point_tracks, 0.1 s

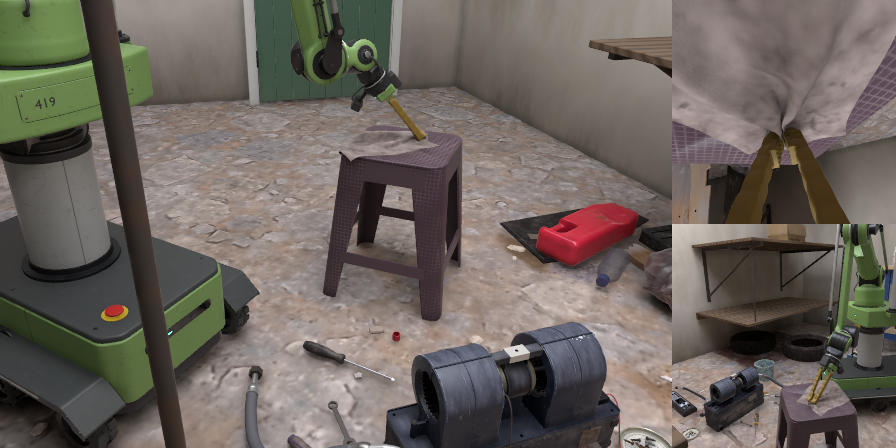R 208 -231 1410, 63 63 46, -17 -46 87, 2. Camera 867, 1 -89 -46
0: (389.2, 97.9, 1.355)
1: (417.9, 133.8, 1.400)
2: (415.3, 131.1, 1.419)

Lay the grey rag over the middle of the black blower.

0: (389.4, 98.9, 1.357)
1: (417.8, 134.6, 1.403)
2: (415.5, 132.1, 1.420)
